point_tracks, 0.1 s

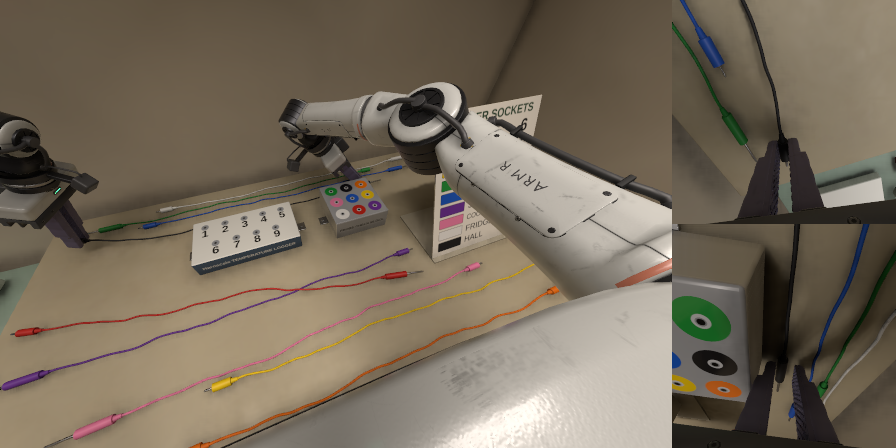R 66 -128 675, 57 36 74, -34 -72 61, 21. L -576 33 510, -34 64 69, 12 76 -64, 12. Base. Camera 1303, 0 -65 -76
0: (333.9, 155.9, 0.586)
1: (360.3, 183.6, 0.662)
2: (354.7, 175.2, 0.687)
10: (47.4, 199.7, 0.427)
11: (71.5, 243.7, 0.500)
12: (80.1, 232.3, 0.520)
base: (0.000, 0.000, 0.000)

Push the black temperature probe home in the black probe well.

0: (333.8, 158.2, 0.590)
1: (360.0, 185.3, 0.666)
2: (354.5, 176.8, 0.692)
10: (47.5, 199.7, 0.427)
11: (73.2, 241.5, 0.503)
12: (78.7, 234.3, 0.516)
